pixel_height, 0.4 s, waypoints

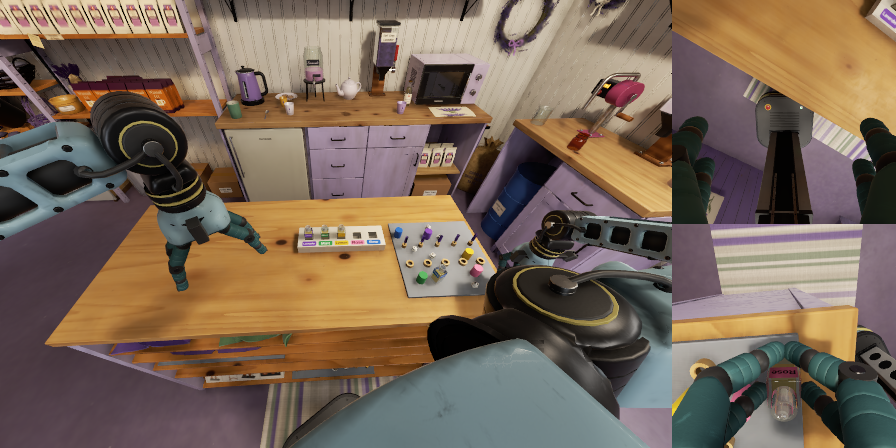R 500 571 325, 0 100 0, -2 0 -100, 0, tips 19 -6 131, 19 7 131, -19 20 131, -19 -21 131. L -200 325 226, 0 100 0, 84 0 54, 112, tips 19 66 131, 19 -66 131, -19 -66 131, -19 66 131. Head -33 47. Camera 638, 0 73 69, 100 0 0

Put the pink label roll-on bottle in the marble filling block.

R513275082t500502499i500497499m500495499r500505499 L220256313500500500500
